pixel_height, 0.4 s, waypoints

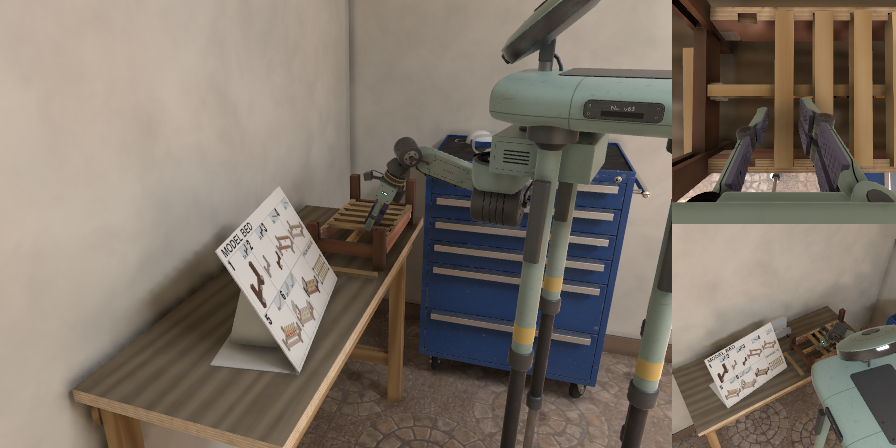R 96 564 1476, -40 90 15, 36 0 93, 38. Base. Camera 660, -1 36 93, 100 2 0

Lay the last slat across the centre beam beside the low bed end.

R371217109500500500501
